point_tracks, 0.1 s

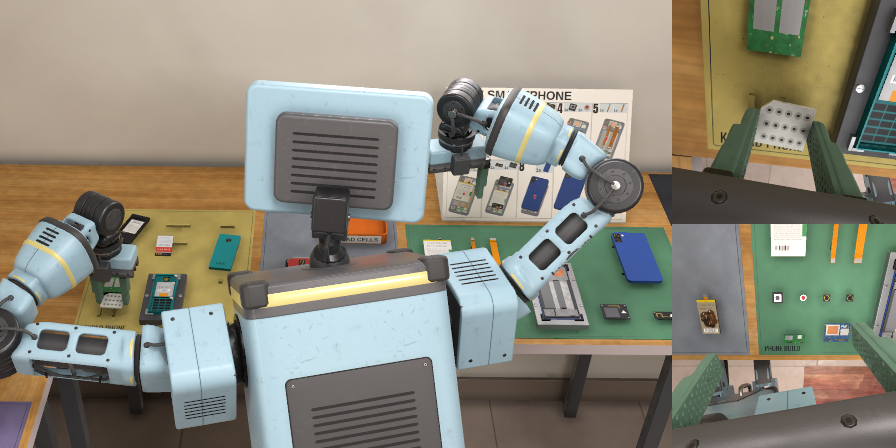R 220 -57 1897, -2 78 62, 97 -13 20, 110. L -444 145 1943, -2 79 61, 100 6 -6, 42. Base. Camera 1370, 2 -78 -62
0: (454.5, 142.2, 1.823)
1: (416.6, 198.1, 1.885)
2: (480.2, 189.7, 1.910)
10: (104.1, 249.1, 1.869)
11: (127.1, 297.1, 1.941)
12: (96.4, 294.9, 1.944)
base: (0.000, 0.000, 0.000)

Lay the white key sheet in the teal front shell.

0: (454.6, 142.2, 1.823)
1: (416.7, 198.1, 1.885)
2: (480.2, 189.7, 1.910)
10: (112.8, 241.6, 1.862)
11: (133.0, 294.0, 1.923)
12: (107.1, 285.3, 1.943)
